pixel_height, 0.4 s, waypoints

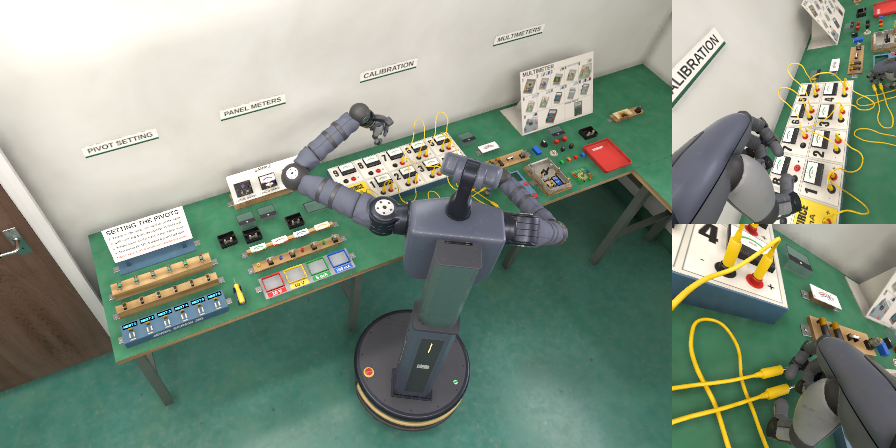R 697 1846 1570, -1 100 0, 12 0 99, 14, tips 17 27 106, 17 67 107, 7 44 74, -10 40 66, -22 40 59. L 208 1479 1495, 18 98 -10, -47 0 -88, 12, tips 17 -28 106, 17 -66 108, 6 -43 74, -10 -40 66, -22 -39 59. Base. Camera 1851, 2 80 60, 100 -2 0

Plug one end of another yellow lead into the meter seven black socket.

R484189000500500500500t500500500i500500500m500500500r500500500l500500500 L381139372500500500501t500500500i500500500m500500500r500499500l500500500 B500500500
